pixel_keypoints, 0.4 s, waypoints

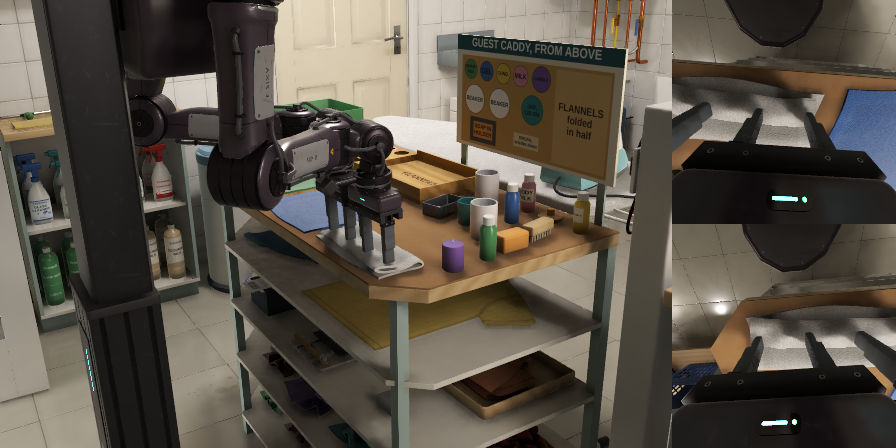R 77 49 1312, 9 93 36, -49 -27 83, 60. L 12 9 1433, 8 93 36, -47 -28 83, 60. Base. Camera 528, -4 -94 -34

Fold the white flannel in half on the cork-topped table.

R540436496557536501531521490 L502409502501487500511503503 B500500500
